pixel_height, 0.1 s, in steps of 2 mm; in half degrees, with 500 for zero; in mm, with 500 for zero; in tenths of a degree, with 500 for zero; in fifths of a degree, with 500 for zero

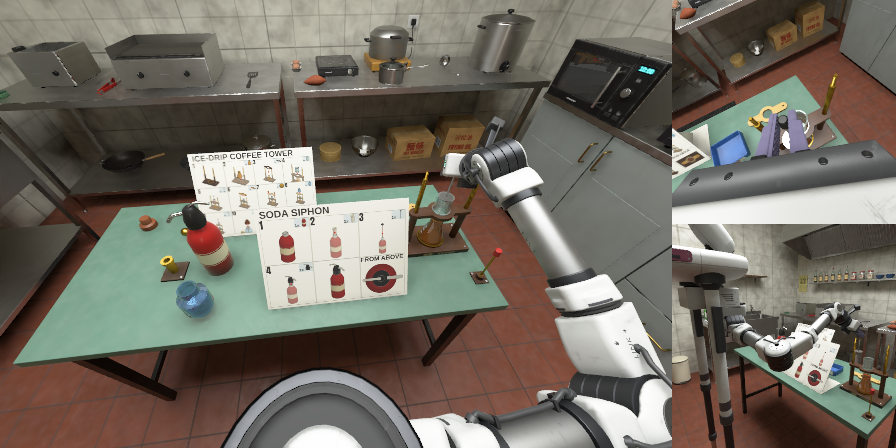R 309 369 552, 15 59 79, 98 0 -19, 13. Base. Head -7 46. Camera 1475, 0 72 70, 100 0 0

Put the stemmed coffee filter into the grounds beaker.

R460172547500503499487 E499500
